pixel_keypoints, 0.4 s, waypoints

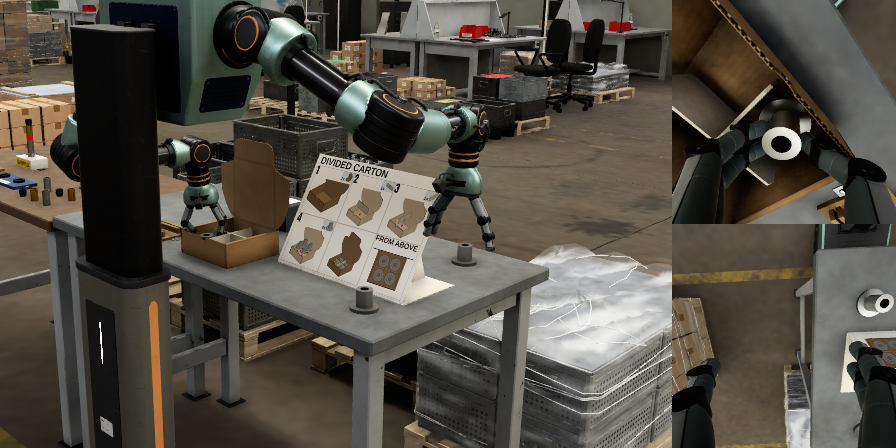R 251 24 1806, -1 96 28, -72 -20 67, 126, tips 0 -75 146, 12 74 147, -12 74 147. L -342 31 2332, 6 92 38, -100 6 1, 29, tips 0 23 145, 12 -23 146, -12 -23 146. Base. Camera 1548, 1 -96 -28

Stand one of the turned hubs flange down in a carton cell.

R624431500 L365453500359518500380515500t500503500i500497500m500497500 B500500500
